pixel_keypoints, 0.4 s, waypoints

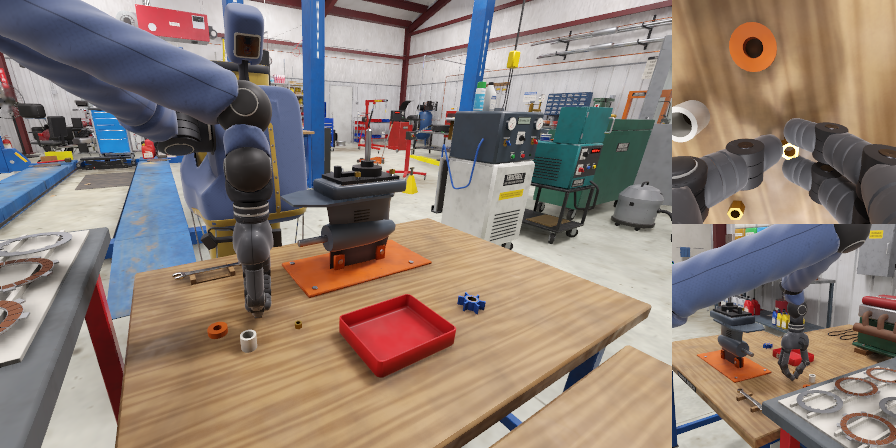R -152 156 602, -3 94 34, -22 -34 91, 0, tips 0 -12 176, 15 9 177, -15 10 178. Camera 384, 2 -94 -33

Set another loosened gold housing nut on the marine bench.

R419543510423632504423620513t500503499i500499500m500498499
